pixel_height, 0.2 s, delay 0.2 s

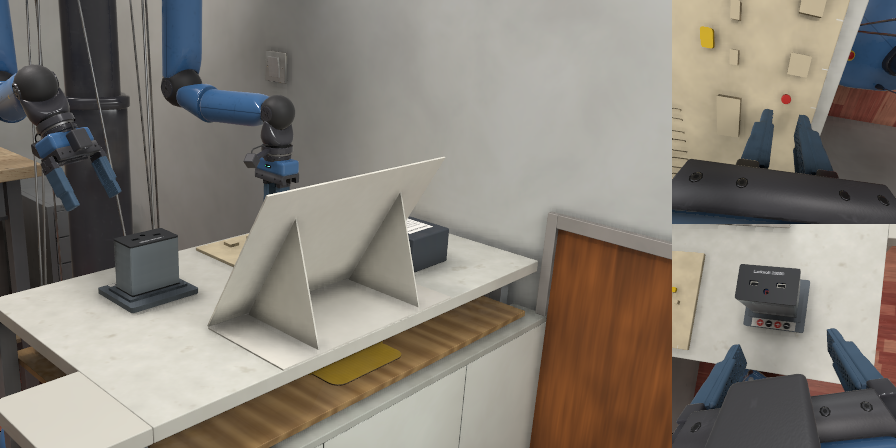R -429 388 1323, 48 84 -25, -46 0 -89, 94. L -116 499 1627, 0 100 0, -71 0 71, 26. Base. Camera 562, 1 31 95, 100 -4 0

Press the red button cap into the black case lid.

R091195174 L276212058501500500500 B500500500
